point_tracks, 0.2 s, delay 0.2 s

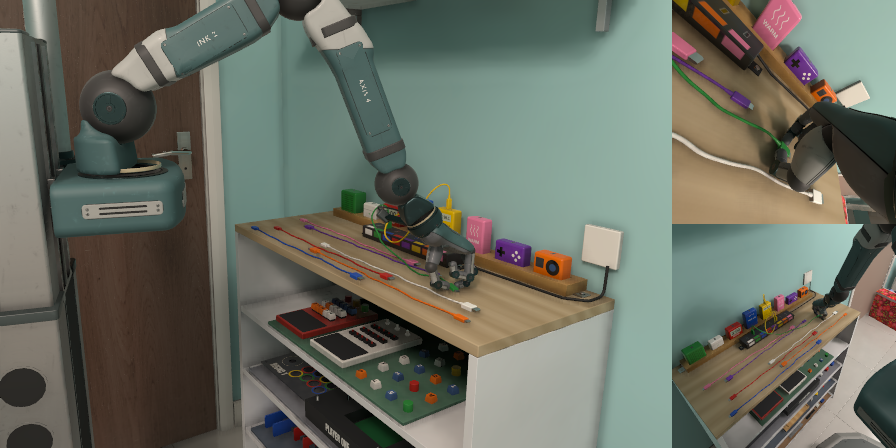R 217 126 1071, 4 99 10, 95 -7 29, 2, tips 18 34 106, 18 58 108, 7 44 66. Base. Camera 376, 1 -97 -24
0: (450.8, 226.8, 1.059)
1: (446.8, 291.7, 1.068)
2: (457.4, 290.5, 1.074)
3: (0.018, 0.034, 0.106)
4: (0.018, 0.058, 0.108)
5: (0.007, 0.044, 0.066)
base: (0.000, 0.000, 0.000)

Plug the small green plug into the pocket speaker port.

0: (450.8, 226.8, 1.059)
1: (445.2, 291.9, 1.067)
2: (459.0, 290.4, 1.075)
3: (0.018, 0.029, 0.106)
4: (0.017, 0.062, 0.108)
5: (0.007, 0.044, 0.067)
